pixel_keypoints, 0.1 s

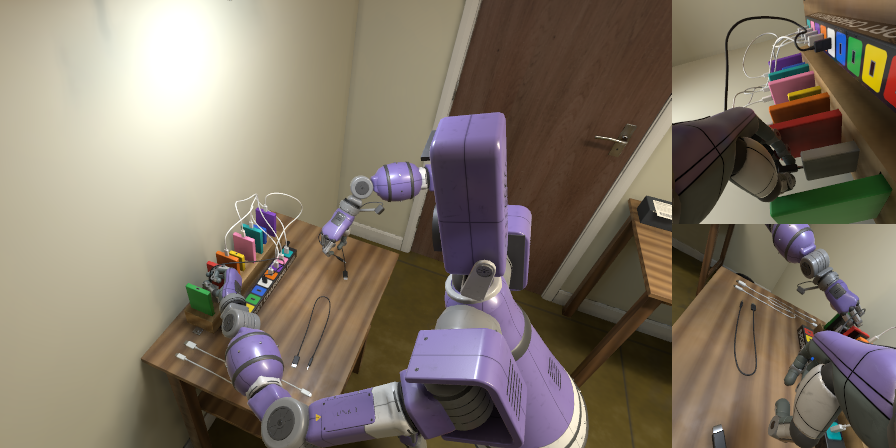R -4 89 1303, -11 76 64, -67 42 -61, 10, tips 17 30 106, 18 65 108, 6 43 74, -10 40 66. L -349 157 1151, -87 -9 48, -39 72 -57, 6, tips 15 -39 123, 24 -61 126, 5 -60 125, -10 -40 63. Base. Camera 1049, 8 -74 -66

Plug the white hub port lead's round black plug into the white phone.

R502497500502536502493545498t500500500i500500500m500500500r500501499 L406596499369594496376576503t500511502i500500500m501496500r500500503 B500500500
